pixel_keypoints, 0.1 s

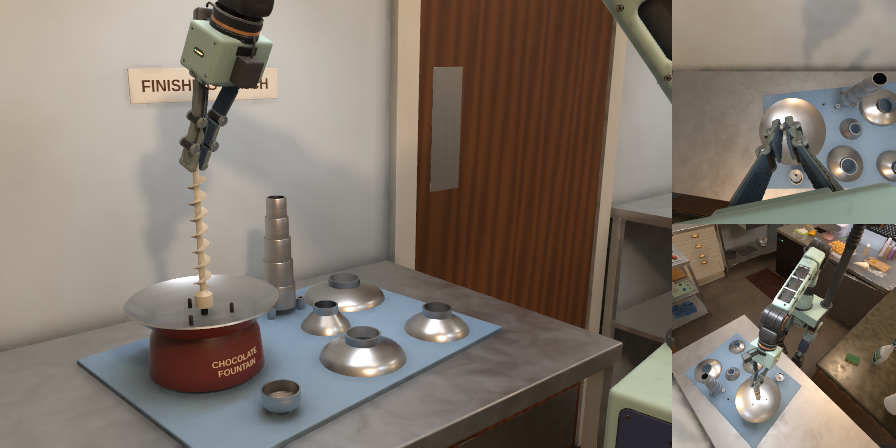R -194 -96 880, -36 81 47, 59 -19 79, 8. Base. Camera 444, -1 -97 -24

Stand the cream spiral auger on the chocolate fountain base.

R384287502355405506366403499 B500500500
